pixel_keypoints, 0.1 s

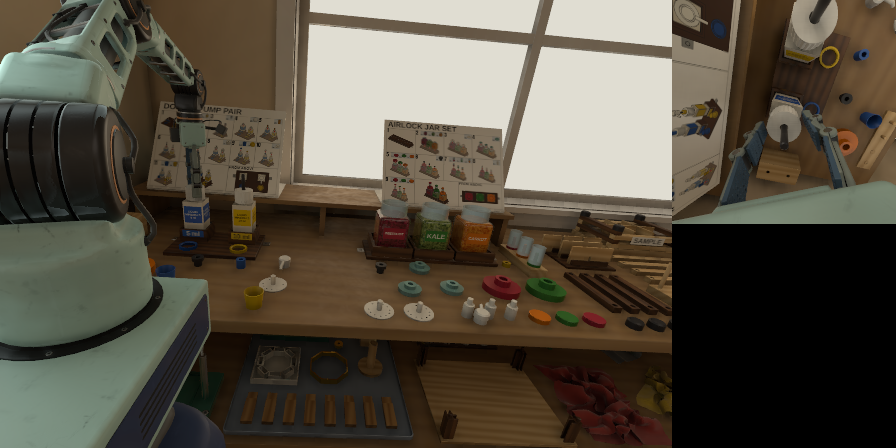R -409 -107 948, -8 93 35, 51 34 -79, 64. Base. Camera 1289, 8 -93 -35

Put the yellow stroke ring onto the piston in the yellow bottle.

R356381500356438504361450496 B500500500
